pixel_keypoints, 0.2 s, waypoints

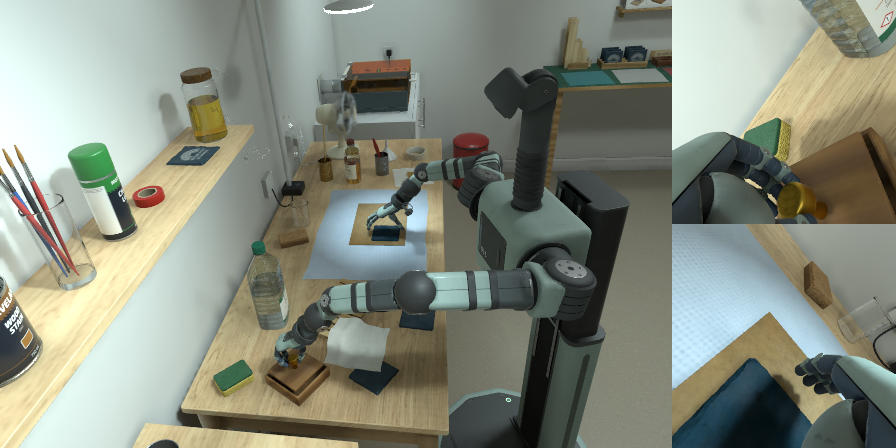R 188 21 1863, 10 84 54, -98 -2 21, 81, tips 13 -25 95, 18 104 95, 3 104 96, -10 105 93. L -113 356 1303, 11 83 54, 96 5 -27, 20, tips 13 -24 104, 18 -57 105, 3 -56 105, -10 -52 102. Base. Camera 1858, -10 -83 -54

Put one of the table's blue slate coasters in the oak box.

Rt500500500i500500500m500500500r500500500 L448647496461697498452695495t502483495i499513496m501504498r500500500 B500500500
